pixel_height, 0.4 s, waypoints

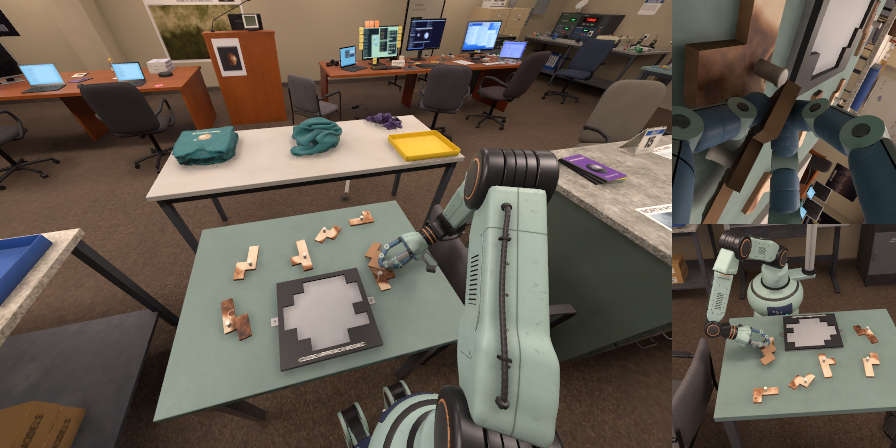R 156 616 423, -82 50 -28, -55 -83 10, 5, tips 0 -18 147, 5 4 146, -6 4 146. Base. Camera 663, 0 71 70, 100 0 0

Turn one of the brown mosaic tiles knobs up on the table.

R383261054t500517491i482488486m519489487 B500500500
